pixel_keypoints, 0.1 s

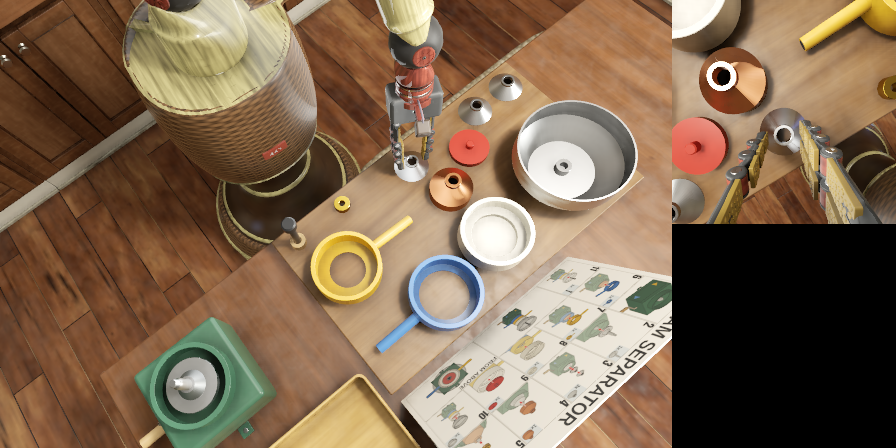R 153 -143 972, 12 49 86, -98 18 3, 40. Camera 939, -11 -34 -94

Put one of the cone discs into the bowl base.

R576336513589392511560401512
